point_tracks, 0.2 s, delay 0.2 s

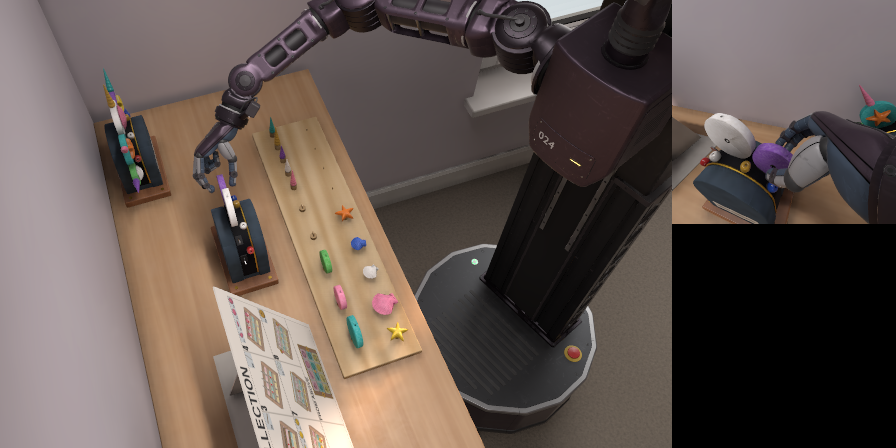R -222 -78 1290, 21 93 30, -95 27 -17, 28, tips 13 19 104, 21 60 105, 6 59 105, -9 35 50, -19 34 46. Base. Camera 1215, 0 -54 -84
0: (203.1, 122.1, 1.254)
1: (232.1, 179.5, 1.294)
2: (207.8, 186.0, 1.286)
3: (0.013, 0.019, 0.104)
4: (0.021, 0.060, 0.105)
5: (0.006, 0.059, 0.105)
6: (-0.009, 0.035, 0.050)
7: (-0.019, 0.034, 0.046)
base: (0.000, 0.000, 0.000)

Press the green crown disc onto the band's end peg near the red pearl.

0: (201.6, 117.5, 1.252)
1: (230.4, 175.2, 1.292)
2: (206.7, 181.5, 1.284)
3: (0.013, 0.020, 0.104)
4: (0.020, 0.059, 0.105)
5: (0.005, 0.059, 0.105)
6: (-0.009, 0.035, 0.054)
7: (-0.019, 0.034, 0.048)
